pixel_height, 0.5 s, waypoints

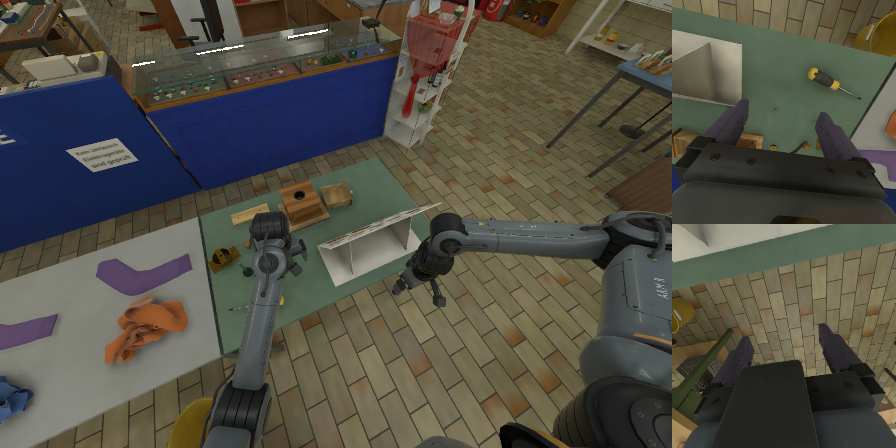R 240 716 216, 0 100 0, 91 0 42, 94. L -146 642 259, 0 100 0, -91 0 -42, 94. Base. Camera 875, 0 85 53, 100 0 0

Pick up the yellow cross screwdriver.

R410283159 L276257231527514532454 B500500500
